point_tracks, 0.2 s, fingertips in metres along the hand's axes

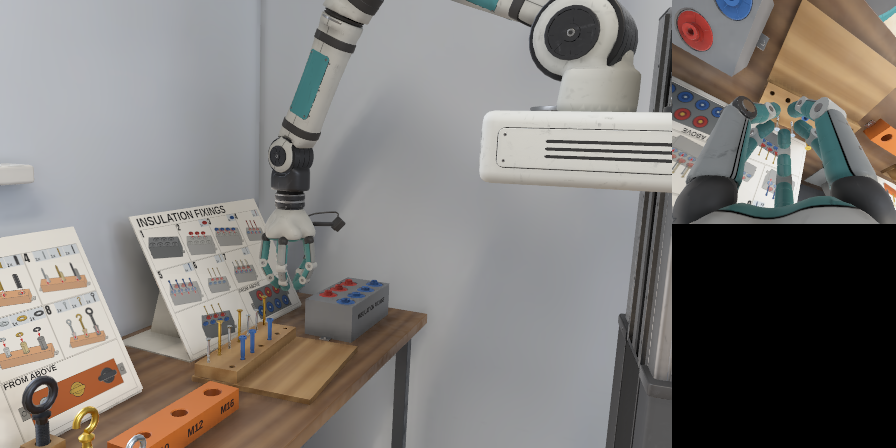R -96 115 1138, -3 99 16, -73 9 -68, 25, tips 0 -21 147, 20 -6 147, 12 17 146, -12 17 147, -19 -7 147. Base. Camera 432, 3 -99 -15
0: (288.7, 221.3, 1.120)
1: (296.2, 278.2, 1.154)
2: (278.7, 281.7, 1.123)
3 thumb: (0.000, -0.021, 0.147)
4 index: (0.020, -0.006, 0.147)
5 middle: (0.012, 0.017, 0.146)
6 ring: (-0.012, 0.017, 0.147)
7 little: (-0.019, -0.007, 0.147)
base: (0.000, 0.000, 0.000)

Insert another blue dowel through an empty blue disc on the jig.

0: (274.5, 223.1, 1.091)
1: (282.5, 281.6, 1.125)
2: (264.1, 285.1, 1.094)
4 index: (0.019, -0.006, 0.146)
5 middle: (0.013, 0.016, 0.146)
6 ring: (-0.012, 0.016, 0.147)
7 little: (-0.019, -0.007, 0.146)
